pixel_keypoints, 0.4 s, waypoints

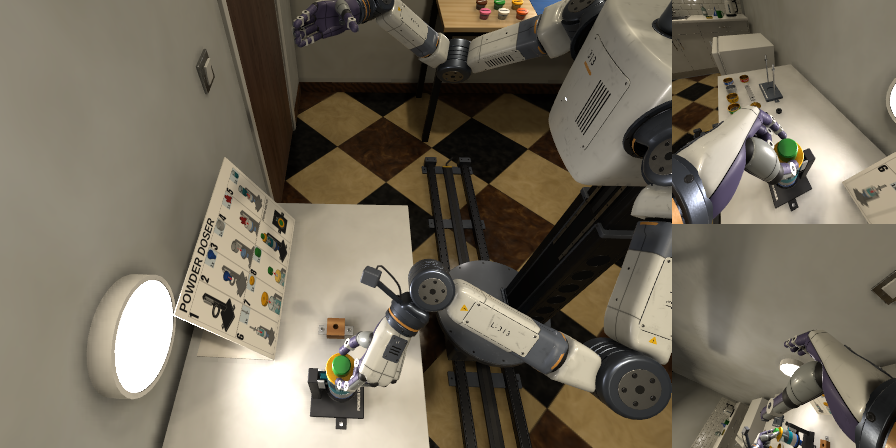R -21 -404 773, -6 75 -66, -100 -3 5, 96, tips 15 -12 123, 21 106 124, 4 106 125, -13 107 122, -28 104 102. L 13 254 675, -58 41 71, 13 -80 58, 25, tips 15 -19 124, 15 -73 125, 7 -45 65, -10 -42 58, -22 -42 53. Camera 1734, -2 -58 -81

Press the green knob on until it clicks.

R493173500 L551688478508686485505728480t500500500i500499500m500501507r501503504l501502503
